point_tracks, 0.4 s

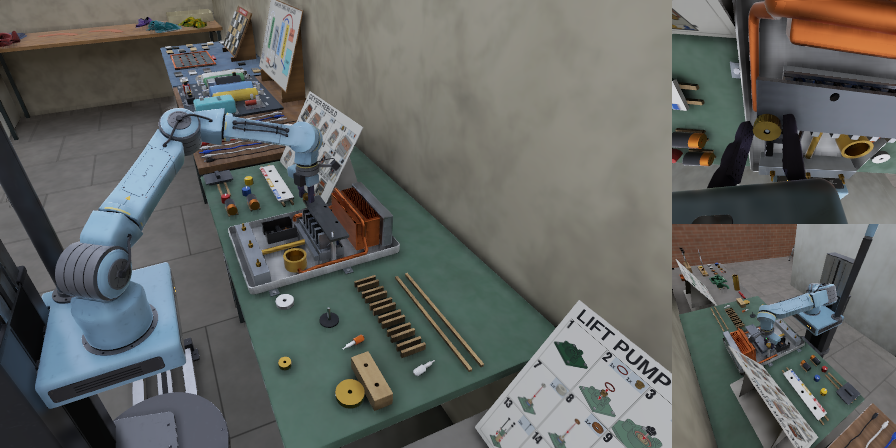R -79 -79 1300, 4 83 56, 67 39 -63, 35. Base. Camera 772, -3 -82 -57
0: (306.0, 161.2, 1.233)
1: (303.5, 193.8, 1.317)
2: (314.9, 200.2, 1.283)
base: (0.000, 0.000, 0.000)

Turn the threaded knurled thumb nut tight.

0: (308.2, 159.1, 1.244)
1: (302.0, 195.4, 1.310)
2: (319.8, 194.0, 1.313)
